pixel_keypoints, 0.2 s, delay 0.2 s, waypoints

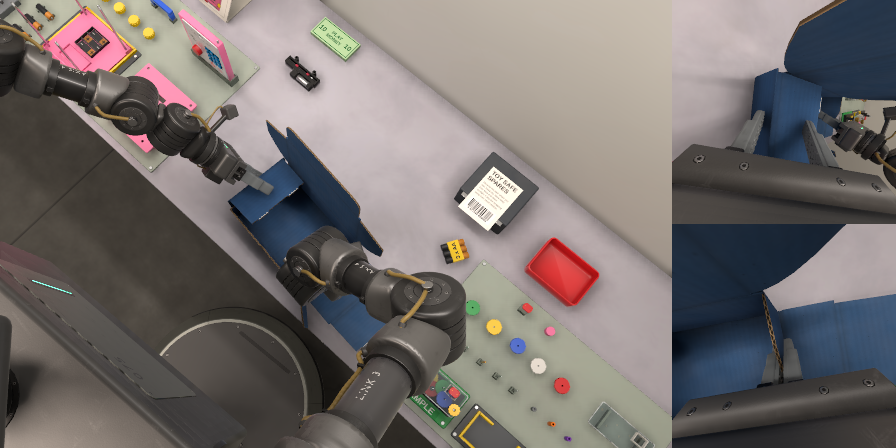R 7 87 1224, 30 -3 95, 68 71 -19, 2. L -151 -85 1204, 69 41 60, 42 45 -79, 54. Base. Camera 1222, -1 -26 -97

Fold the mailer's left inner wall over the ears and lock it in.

R485572507501559506506567507 L392423489443461517426432500 B500500500
